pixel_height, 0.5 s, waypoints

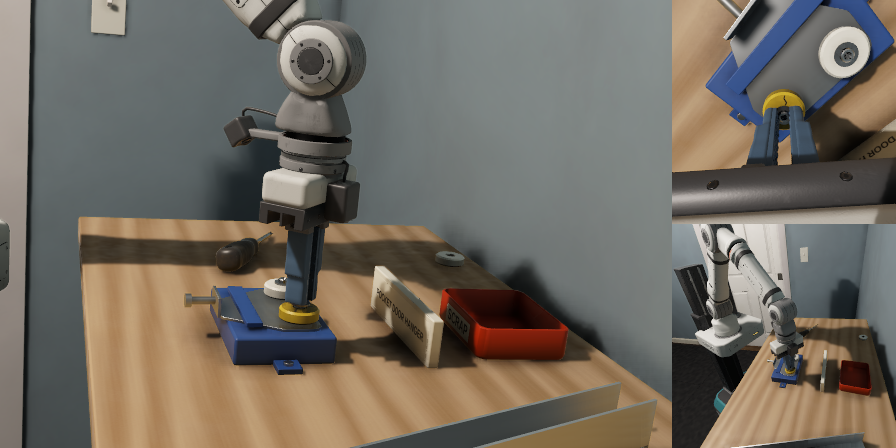R -6 281 861, 0 100 0, 43 0 90, 10. Base. Camera 344, 2 24 97, 100 -10 0

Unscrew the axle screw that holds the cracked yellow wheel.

R301286065500546500511 B500500500
